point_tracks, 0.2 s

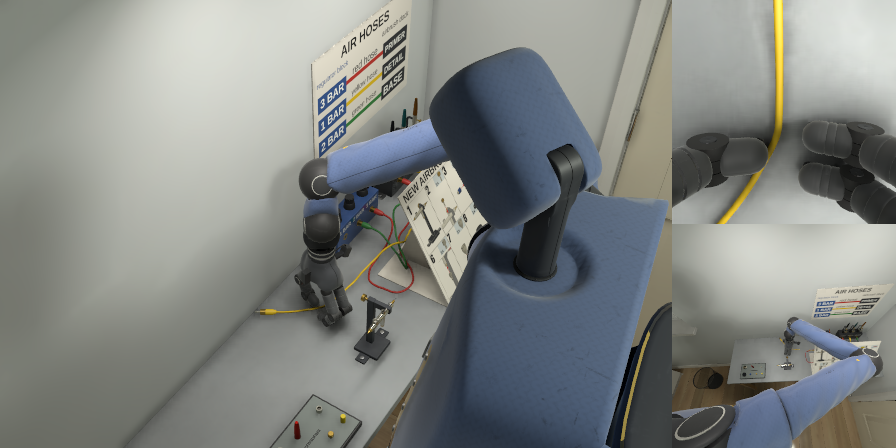R -35 196 1824, -2 74 67, 64 52 -56, 21, tips 0 -22 159, 15 21 160, -15 21 160. Base. Camera 1391, -1 -73 -68
0: (320.1, 272.3, 1.743)
1: (314.1, 304.0, 1.835)
2: (325.3, 314.4, 1.812)
3: (0.000, -0.022, 0.159)
4: (0.015, 0.021, 0.160)
5: (-0.015, 0.021, 0.160)
base: (0.000, 0.000, 0.000)

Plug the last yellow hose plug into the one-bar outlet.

0: (319.0, 276.9, 1.734)
1: (312.7, 308.9, 1.825)
2: (324.7, 319.0, 1.803)
